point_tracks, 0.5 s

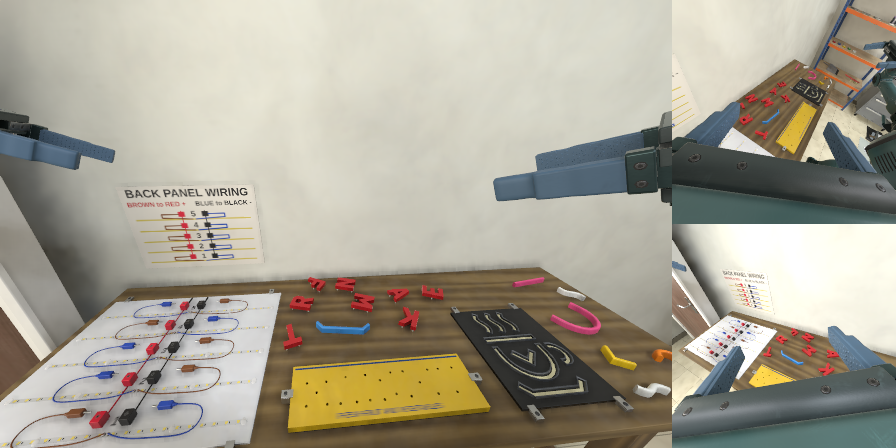R 200 -52 226, -55 2 84, 78 -34 52, 110. L -331 -91 297, 81 21 55, 49 29 -83, 110. Base. Head -3 22. Camera 540, 0 -92 -38
0: (808.3, 126.2, 0.126)
1: (508.7, 188.3, 0.192)
2: (551.1, 159.1, 0.260)
10: (-79.7, 110.3, 0.231)
11: (59.6, 156.6, 0.243)
12: (103.6, 152.9, 0.350)
base: (0.000, 0.000, 0.000)
head: (-0.057, 0.392)

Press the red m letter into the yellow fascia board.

0: (812.3, 125.3, 0.125)
1: (509.6, 188.0, 0.191)
2: (552.0, 158.7, 0.259)
10: (-81.5, 109.6, 0.230)
11: (58.5, 156.1, 0.242)
12: (103.0, 152.5, 0.349)
base: (0.079, 0.006, 0.034)
